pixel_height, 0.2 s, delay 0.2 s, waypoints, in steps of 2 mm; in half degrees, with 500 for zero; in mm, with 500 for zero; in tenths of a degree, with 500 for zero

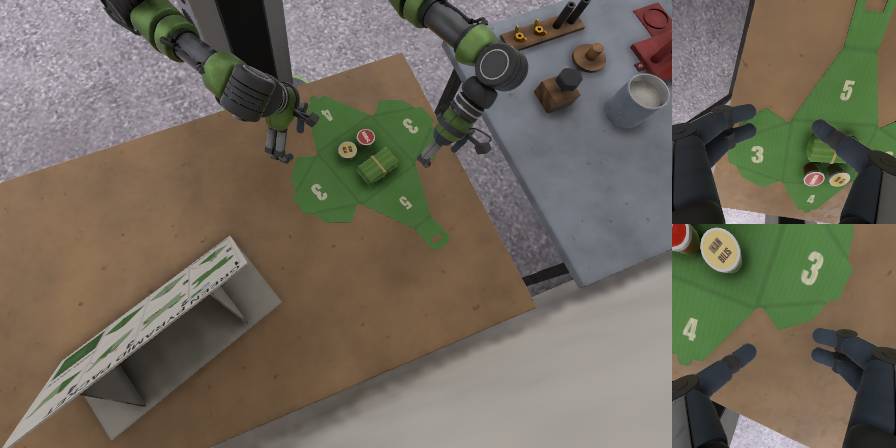R -81 820 441, 12 98 -16, -42 -10 -90, 57, tips 0 -38 136, 12 37 137, -12 36 137. L 246 820 415, -2 100 -7, -78 -5 -63, 58, tips 0 38 136, 12 -36 137, -12 -37 137. Base. Camera 1655, 2 96 29, 100 -2 0

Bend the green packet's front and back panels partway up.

R302102413488439515499t500500500i500500500m500500500 L436206413499500498501t500500500i500500500m500500500 B500500500
